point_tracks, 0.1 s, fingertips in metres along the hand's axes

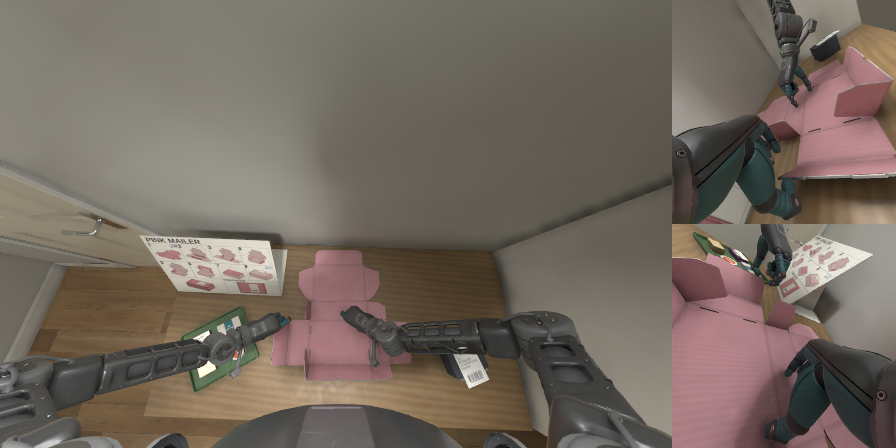R 64 367 858, -1 37 93, -83 -52 19, 49, tips 13 3 124, 14 89 125, 6 43 73, -10 40 65. L -208 369 815, 13 29 95, -87 48 -3, 26, tips 18 -19 106, 16 -77 108, 6 -44 74, -10 -40 66. Base. Head 0 69. Camera 950, 0 -36 -93
0: (354.5, 319.9, 0.747)
1: (359.2, 324.3, 0.852)
2: (344.1, 313.5, 0.865)
3 thumb: (0.013, 0.003, 0.124)
4 index: (0.014, 0.089, 0.125)
5 middle: (0.006, 0.043, 0.073)
6 ring: (-0.010, 0.040, 0.065)
10: (263.5, 329.5, 0.701)
11: (272.2, 327.4, 0.814)
12: (283.3, 321.2, 0.816)
13 thumb: (0.018, -0.019, 0.106)
14 index: (0.016, -0.077, 0.108)
15 middle: (0.006, -0.044, 0.074)
16 ring: (-0.010, -0.040, 0.066)
base: (0.000, 0.000, 0.000)
head: (-0.002, 1.200)

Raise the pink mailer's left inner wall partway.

0: (355.2, 320.4, 0.760)
1: (360.5, 325.0, 0.864)
2: (345.6, 314.3, 0.879)
3 thumb: (0.015, 0.004, 0.124)
4 index: (0.015, 0.092, 0.126)
10: (259.8, 330.1, 0.709)
11: (269.3, 327.8, 0.822)
12: (280.0, 321.7, 0.823)
13 thumb: (0.021, -0.020, 0.105)
14 index: (0.016, -0.078, 0.108)
head: (-0.001, 1.200)
